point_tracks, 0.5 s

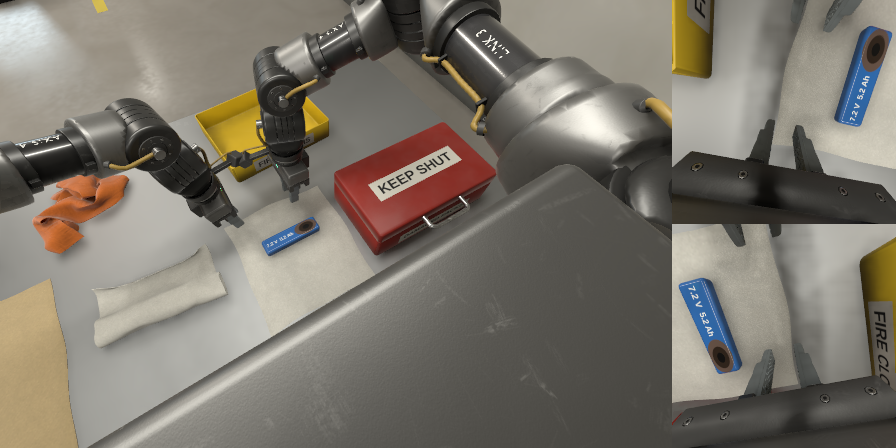R -109 -78 730, -6 52 85, -52 -75 41, 28. L -230 -17 697, 17 39 90, 52 75 -42, 26. Base. Head -31 61. Camera 642, 0 -48 -87
0: (285.6, 155.0, 0.628)
1: (294.0, 197.8, 0.720)
2: (284.7, 183.5, 0.740)
10: (204.6, 189.8, 0.588)
11: (237.8, 223.2, 0.687)
12: (230.2, 208.3, 0.706)
base: (0.000, 0.000, 0.000)
head: (-0.543, 1.065)

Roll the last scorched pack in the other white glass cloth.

0: (293.2, 156.4, 0.642)
1: (300.5, 198.1, 0.734)
2: (291.3, 184.1, 0.754)
10: (216.1, 189.8, 0.603)
11: (247.0, 222.4, 0.702)
12: (239.3, 207.7, 0.721)
